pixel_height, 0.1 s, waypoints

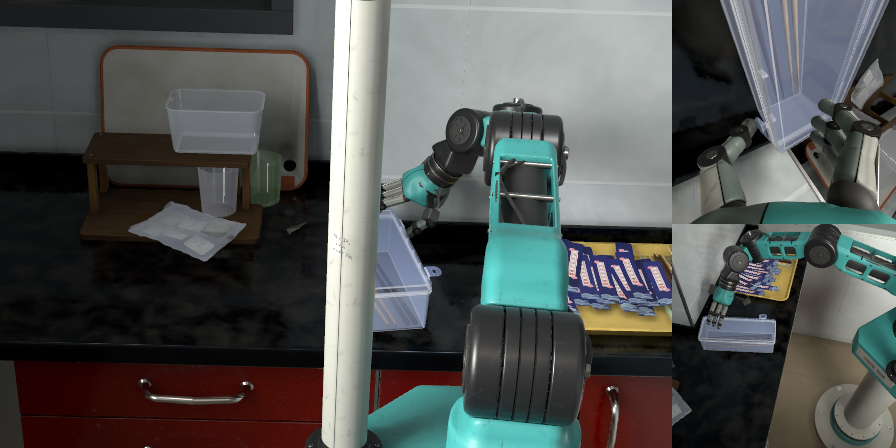R 123 845 1666, -52 83 23, -86 -49 -16, 57, tips 0 -36 122, 19 41 123, 0 35 123, -19 35 123. Camera 924, 1 45 89, 100 -3 0

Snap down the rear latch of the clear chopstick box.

R392223076500498500491t500504500i500492500m500496500r500496500
